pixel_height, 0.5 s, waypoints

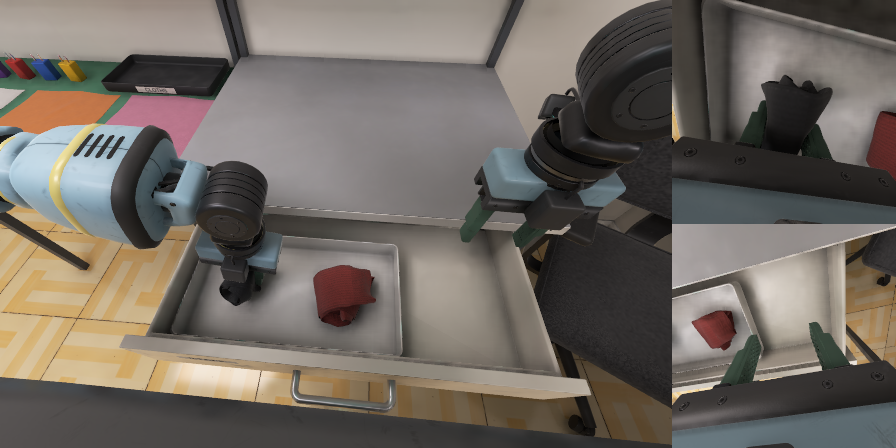R 209 306 198, -3 100 1, 100 3 -9, 60. L -159 452 207, -20 98 1, 98 19 -9, 35. Base. Head 5 55. Camera 503, 0 82 57, 100 0 0

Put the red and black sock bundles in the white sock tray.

R512228203499500497500 L249278035501500502499 B500500500 E499500
